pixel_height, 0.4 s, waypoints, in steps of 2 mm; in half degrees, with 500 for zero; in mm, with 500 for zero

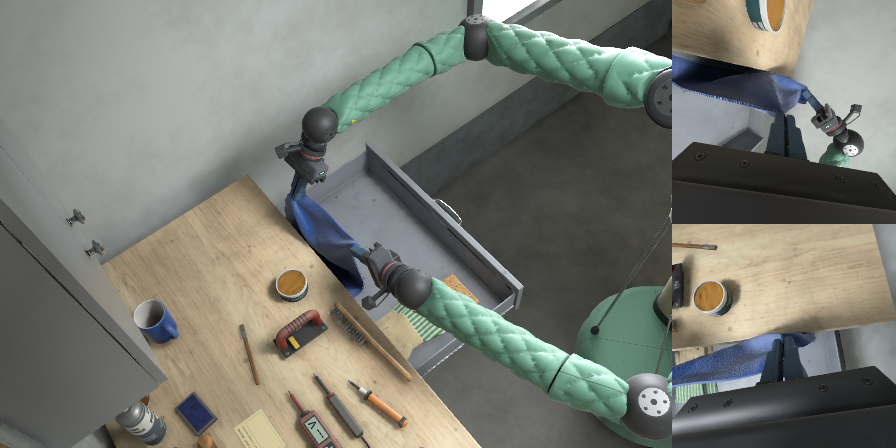R -273 1365 1007, -42 84 -34, -64 -1 76, 4. L -118 1362 822, -63 33 70, -21 -94 25, 2. Camera 2376, -10 83 55, 99 12 0

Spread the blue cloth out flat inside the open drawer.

R319193476510498487497 L379247478494507495498
